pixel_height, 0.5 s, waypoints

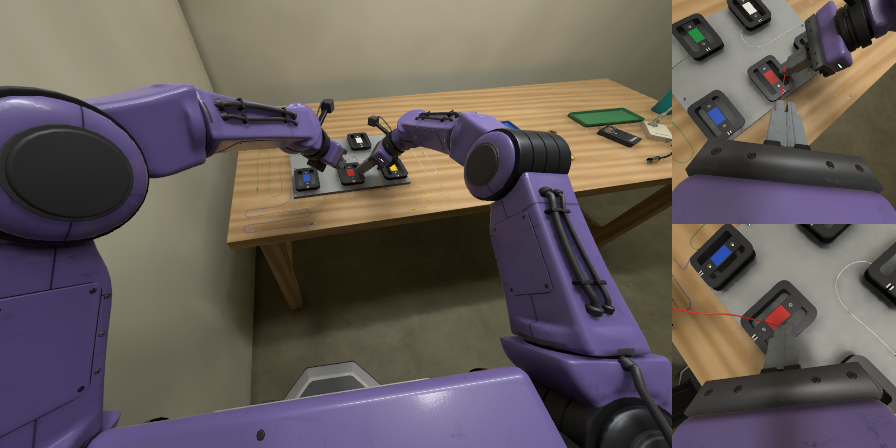R 86 483 607, -57 79 22, 38 2 92, 0. L 10 388 513, 41 75 52, 79 -2 -61, 3. Camera 537, 0 79 61, 100 0 0

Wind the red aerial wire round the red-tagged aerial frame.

R359166057502501500500 L337162148500499501497
